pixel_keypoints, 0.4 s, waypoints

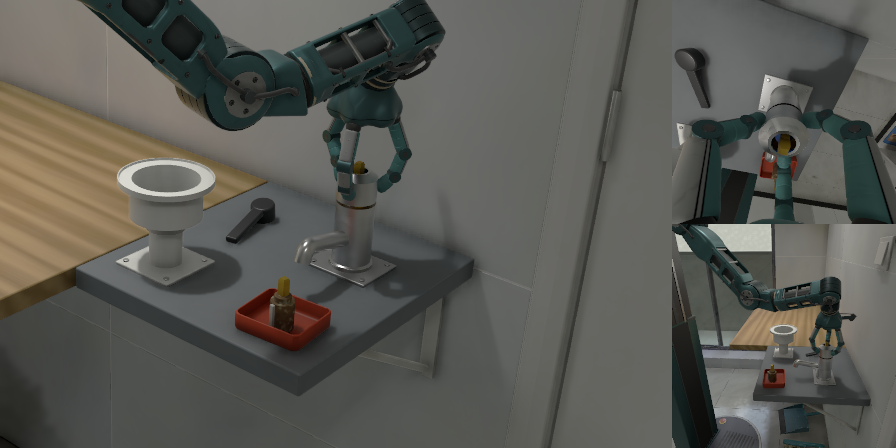R 29 -57 1515, -8 90 43, 63 38 -68, 48, tips 0 -32 151, 28 16 151, -28 16 151. Base. Camera 1606, 8 -90 -43

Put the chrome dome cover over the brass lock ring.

R528318502508432499533452505t500533483i462477475m538476475 B500500500
